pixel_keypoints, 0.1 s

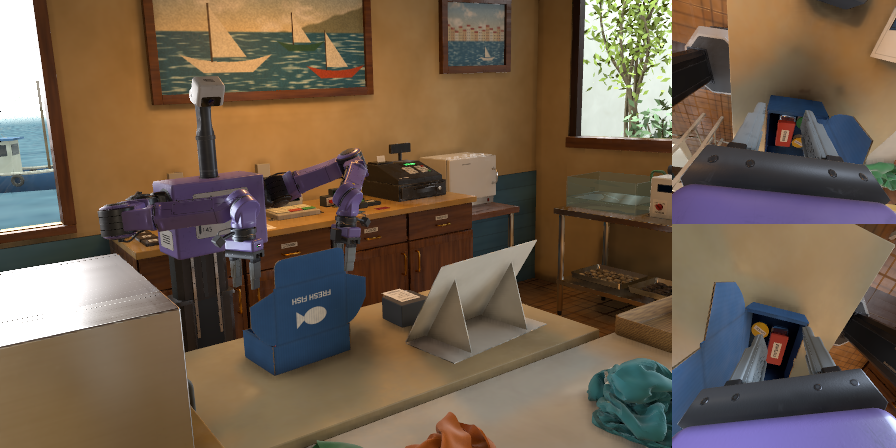R -243 160 1665, 3 99 17, -87 -6 48, 50. L 23 126 1900, -6 99 13, 56 15 -82, 50. Base. Camera 726, -5 -98 -20

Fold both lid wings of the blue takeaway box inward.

R407520466420588467403582475 L516493468521556469507549470 B500500500
